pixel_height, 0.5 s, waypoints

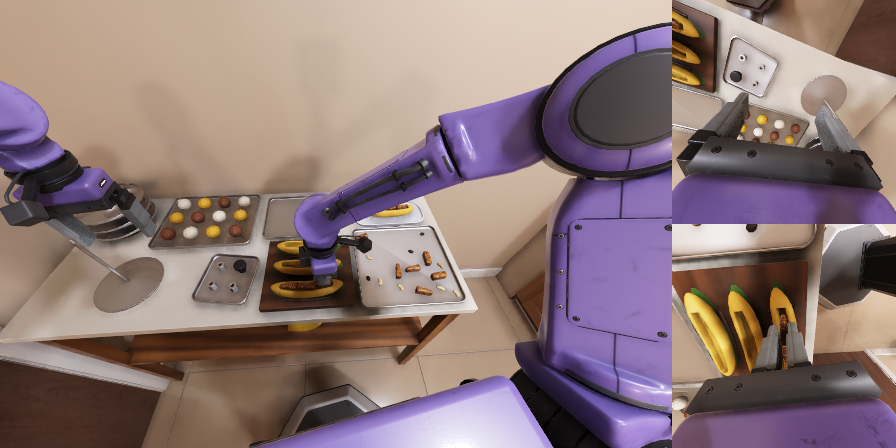R -31 495 272, -1 100 0, 18 0 -98, 13. L -407 325 270, 0 100 0, -98 0 -22, 94. Base. Camera 591, 0 74 67, 100 0 0

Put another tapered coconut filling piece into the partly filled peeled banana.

R322281068500500500499 L117232265 B500500500
